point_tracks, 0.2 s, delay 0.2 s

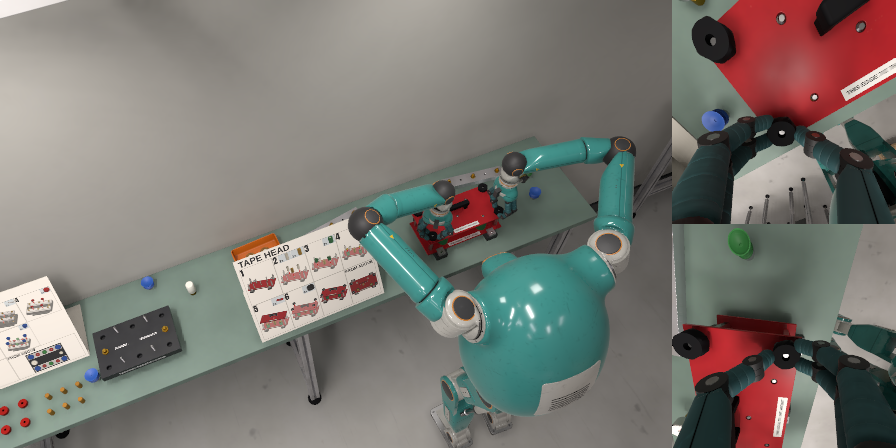R 536 -50 2005, 3 55 84, 54 70 -47, 20, tips 0 -19 144, 12 19 146, -12 19 146. L 314 36 1960, 2 54 84, 97 19 -15, 20, tips 0 19 144, 12 -19 146, -12 -19 146. Base. Camera 2639, -4 -55 -83
0: (505.4, 185.9, 1.904)
1: (493.8, 203.6, 2.014)
2: (502.0, 212.0, 1.995)
3: (0.000, -0.019, 0.144)
4: (0.012, 0.019, 0.146)
5: (-0.012, 0.019, 0.146)
10: (437.1, 213.5, 1.859)
11: (438.9, 235.4, 1.957)
12: (426.5, 233.0, 1.963)
13: (0.000, 0.019, 0.144)
14: (0.012, -0.019, 0.146)
15: (-0.012, -0.019, 0.146)
base: (0.000, 0.000, 0.000)

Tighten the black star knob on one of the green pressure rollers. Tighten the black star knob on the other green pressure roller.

0: (506.2, 185.7, 1.903)
1: (499.6, 204.7, 2.010)
2: (497.6, 210.6, 1.997)
3: (0.000, 0.021, 0.118)
4: (0.012, -0.016, 0.128)
5: (-0.012, -0.014, 0.129)
10: (437.1, 213.6, 1.858)
11: (434.5, 237.4, 1.953)
12: (430.6, 231.1, 1.966)
13: (0.000, -0.021, 0.117)
14: (0.012, 0.015, 0.128)
15: (-0.012, 0.014, 0.129)
